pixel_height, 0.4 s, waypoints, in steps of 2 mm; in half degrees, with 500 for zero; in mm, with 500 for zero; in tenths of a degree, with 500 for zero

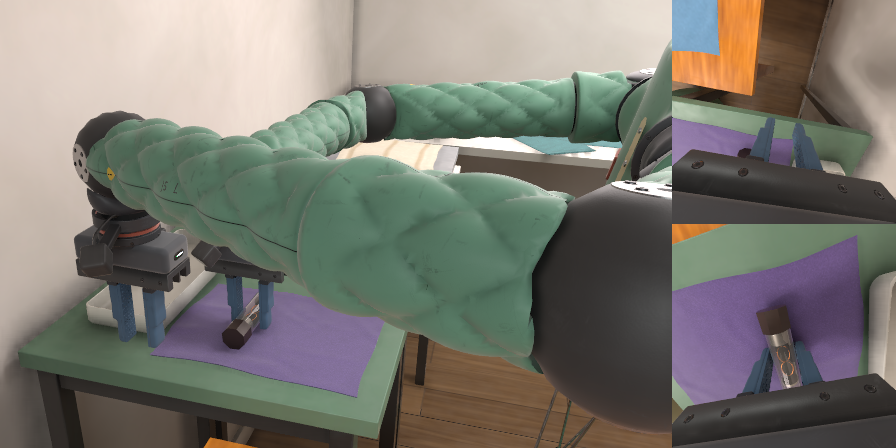R -107 466 748, 0 100 0, -96 0 28, 31. L -212 396 600, 0 100 0, -96 0 29, 26. Base. Camera 1283, 1 40 92, 100 -2 0

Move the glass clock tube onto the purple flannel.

R250315409500500500515 L141330443 B500500500
